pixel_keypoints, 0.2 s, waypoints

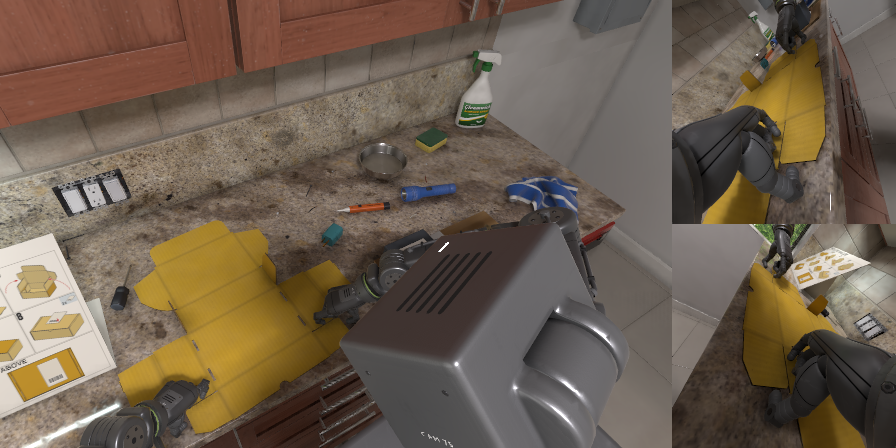R -2 224 980, -18 69 70, -97 -2 -22, 30, tips 13 10 91, 13 68 92, 5 37 63, -8 34 55, -18 33 50. L -272 360 836, 2 59 80, -43 73 -53, 30, tips 13 -10 91, 13 -68 91, 5 -37 63, -8 -34 56, -18 -33 50. Base. Camera 868, 4 -69 -73

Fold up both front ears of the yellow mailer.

R506603499506648498487649500t500500499i500500500m500500500r500500500l500501500 L342749504353796501370755505t500500500m500501500r500500500l500500500 B500500500
